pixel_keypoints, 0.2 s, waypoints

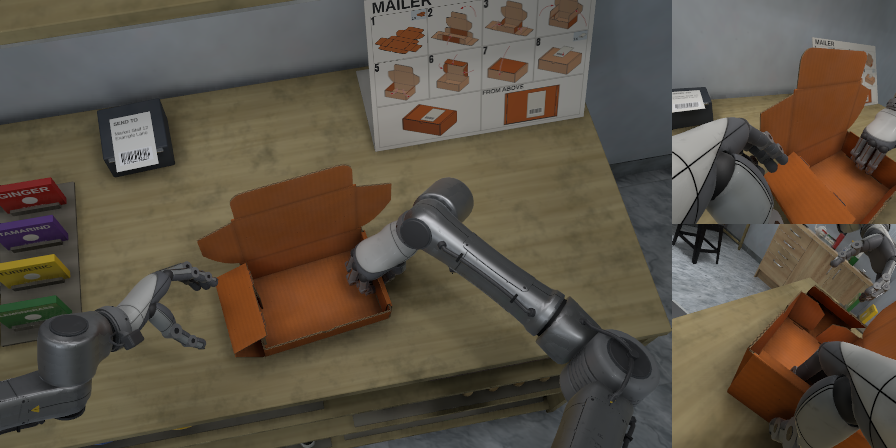R 73 102 1354, 1 41 91, -94 30 -13, 4, tips 18 43 132, 25 63 134, 6 63 134, -11 63 130. L -209 138 1202, 68 35 65, -2 89 -46, 83, tips 10 -1 134, 25 -101 136, 6 -101 136, -12 -101 131. Base. Camera 1298, 0 -41 -91

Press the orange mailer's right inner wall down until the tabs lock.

R543548501545582501535587502t494521491i497484494m500491495r500498500 L290589517357661509358578513t500500500i500500500m500500500
